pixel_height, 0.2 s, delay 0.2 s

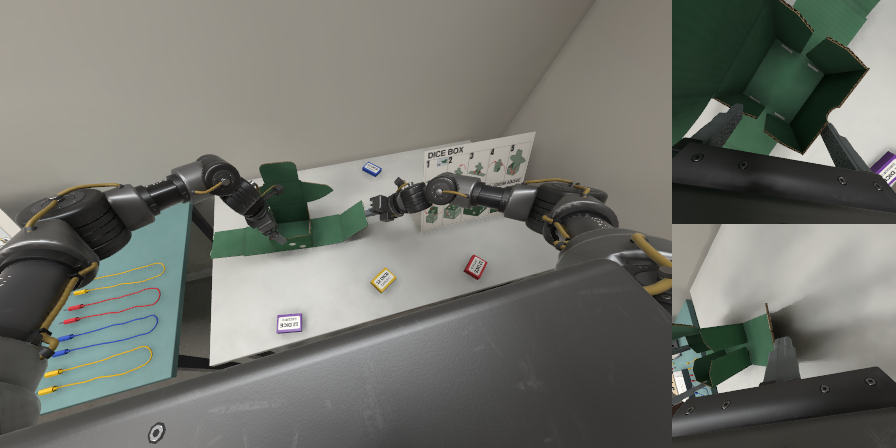R 111 675 485, -57 77 29, 82 55 14, 0. L -198 648 411, 19 97 17, 49 6 -87, 106. Base. Camera 765, 0 84 55, 100 0 0

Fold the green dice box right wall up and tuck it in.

R359211103496500523501 L276227111498501499500
